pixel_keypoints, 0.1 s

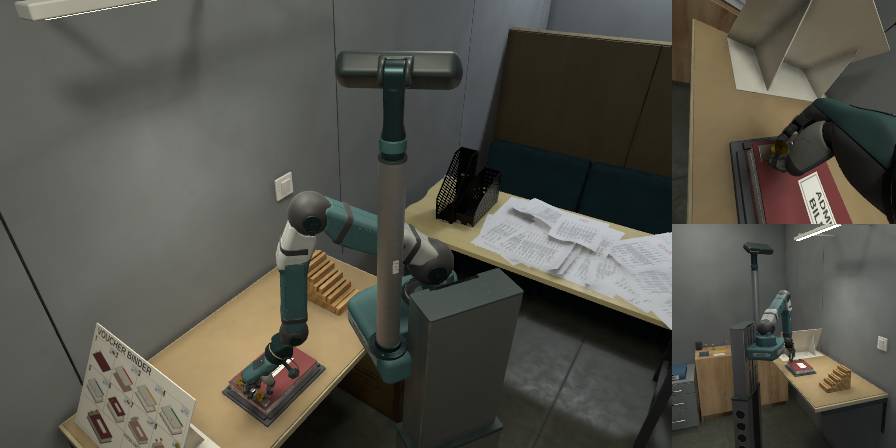R -210 474 1348, 5 86 51, -99 9 -7, 12, tips 14 27 124, 16 64 126, 6 44 70. Base. Camera 1188, -4 -84 -54

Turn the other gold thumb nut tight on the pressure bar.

R421719485430750504417758496t500495500i500503500m500500500 B500500500
